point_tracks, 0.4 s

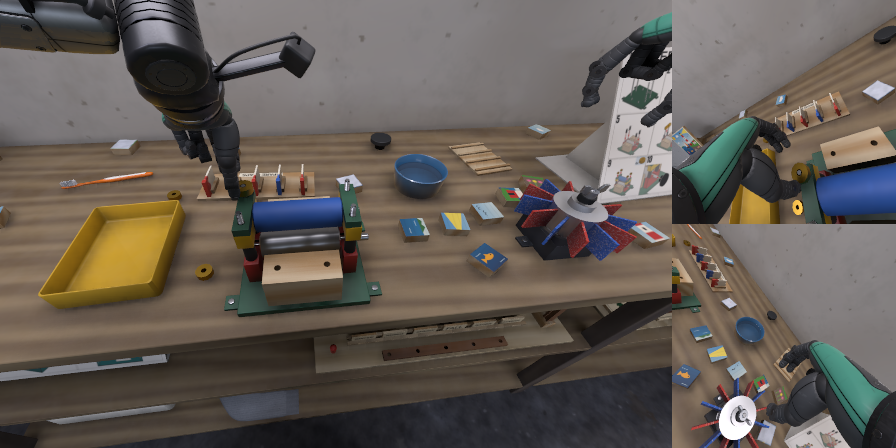R 397 -165 384, -2 70 71, -53 -62 59, 57, tips 15 11 125, 24 82 126, 6 83 126, -10 40 66, -21 40 59. L -152 -71 401, -3 70 71, 37 67 -64, 49, tips 13 -10 125, 24 -74 125, 6 -75 125, -10 -40 66, -21 -39 60. Base. Head -7 36. Camera 394, 2 -70 -71
0: (705.5, -7.6, 0.298)
1: (653.9, 115.0, 0.361)
2: (591.0, 94.8, 0.406)
3: (0.015, 0.011, 0.125)
4: (0.024, 0.082, 0.126)
5: (0.006, 0.083, 0.126)
6: (-0.010, 0.040, 0.066)
7: (-0.021, 0.040, 0.059)
10: (205.6, 87.1, 0.316)
11: (233.5, 187.9, 0.379)
12: (227.4, 161.4, 0.423)
13: (0.013, -0.010, 0.125)
14: (0.024, -0.074, 0.125)
15: (0.006, -0.075, 0.125)
16: (-0.010, -0.040, 0.066)
17: (-0.021, -0.039, 0.060)
base: (0.000, 0.000, 0.000)
head: (-0.121, 0.621)

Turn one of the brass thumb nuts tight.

0: (702.6, -6.6, 0.300)
1: (652.2, 115.2, 0.363)
2: (589.6, 95.1, 0.408)
3: (0.015, 0.010, 0.125)
10: (227.9, 81.5, 0.334)
11: (250.1, 176.1, 0.401)
12: (243.9, 156.3, 0.437)
13: (0.014, -0.024, 0.124)
17: (-0.021, -0.039, 0.059)
head: (-0.123, 0.621)
